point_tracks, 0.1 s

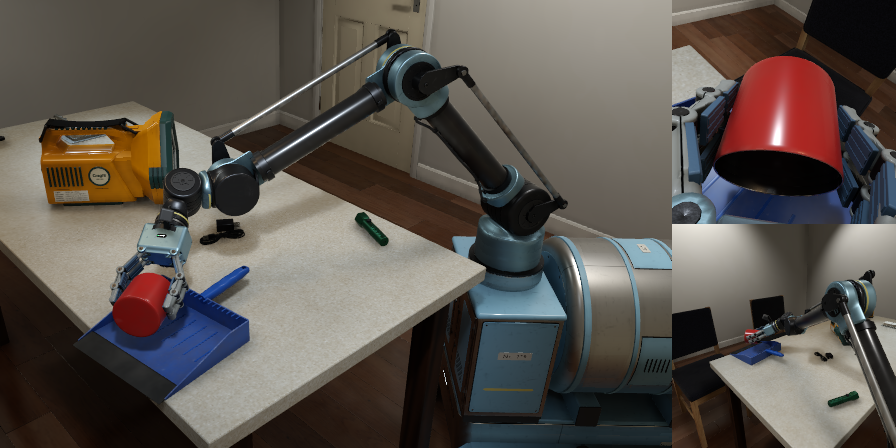R -341 142 1132, -13 81 -57, -99 -9 10, 84. Camera 770, 4 -88 -47
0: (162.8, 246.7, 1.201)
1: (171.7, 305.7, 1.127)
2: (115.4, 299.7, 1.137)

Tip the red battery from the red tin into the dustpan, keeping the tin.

0: (165.8, 251.7, 1.219)
1: (170.8, 306.5, 1.136)
2: (120.0, 300.9, 1.145)
